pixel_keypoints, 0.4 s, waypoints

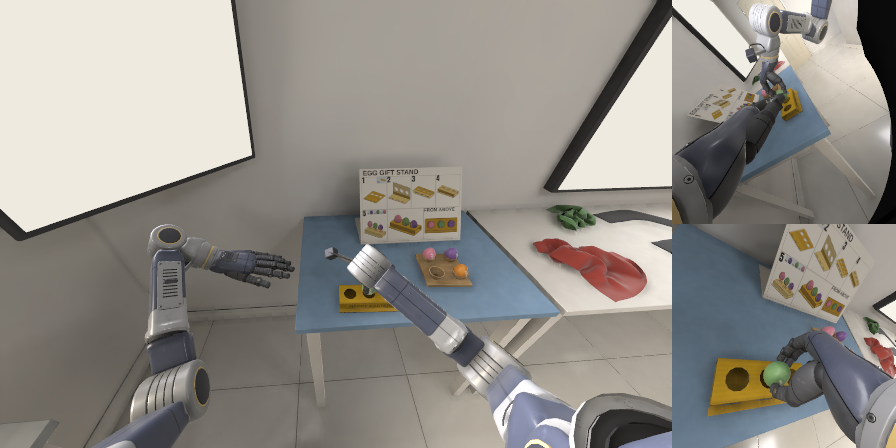R 102 177 667, -1 77 63, 45 -56 70, 33, tips 16 22 124, 24 71 126, 6 70 126, -10 43 56, -22 42 51. L -212 173 609, 30 75 60, -95 30 9, 30, tips 56 -104 75, 27 -144 97, 4 -153 102, -17 -144 98, -40 -121 88. Camera 1437, 0 -80 -59

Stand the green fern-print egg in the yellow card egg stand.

R538554519531600526535586509t501507499i499495499m500495499r500500500l500500500 L397550500t500500500i500500500m500500500r500500500l499498497
